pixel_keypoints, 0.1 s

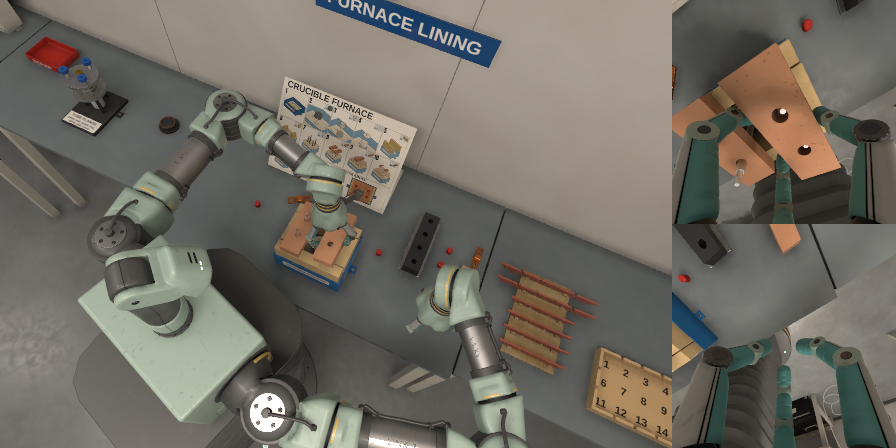R 207 223 964, -6 45 89, 4 89 -45, 32, tips 0 -24 147, 21 12 146, -21 12 147. L -13 31 1110, 4 53 84, 90 35 -26, 69, tips 0 44 147, 35 -22 146, -35 -22 146. Base. Camera 1953, 6 -45 -89

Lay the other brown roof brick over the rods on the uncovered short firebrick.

R602620500586623502590661498t500500500i500500500m500500500 L497482499507526506483509497t500477495i490516496m509515496 B500500500
